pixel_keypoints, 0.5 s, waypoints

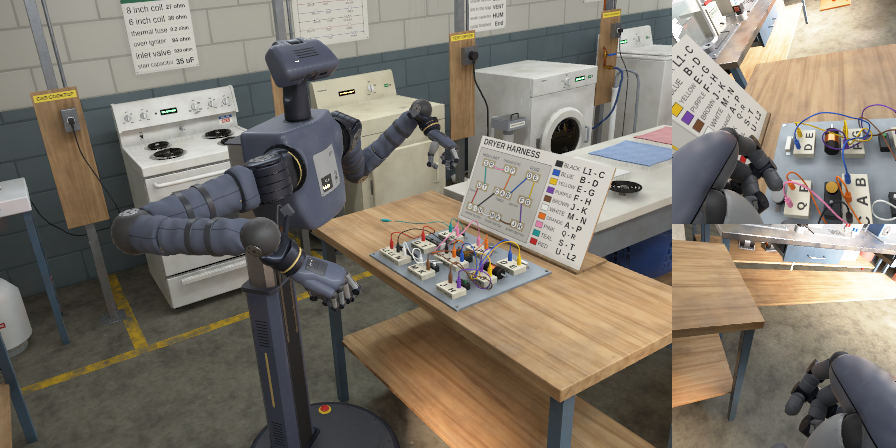R -1 157 1176, 16 73 66, 97 1 -25, 13, tips 17 27 107, 17 67 108, 7 43 74, -10 40 66, -21 40 59. L 342 -173 1895, -10 99 10, -83 -14 54, 14, tips 17 -26 106, 17 -68 107, 6 -43 74, -10 -40 66, -21 -39 59. Base. Camera 865, -8 -92 -38

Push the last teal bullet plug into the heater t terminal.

R489554499491615500509616499t500500499i500500500m500501500r500500500l500500500 L609364499598419501610421498t500500500i500500500m500500500r500500500l500500500 B472500504
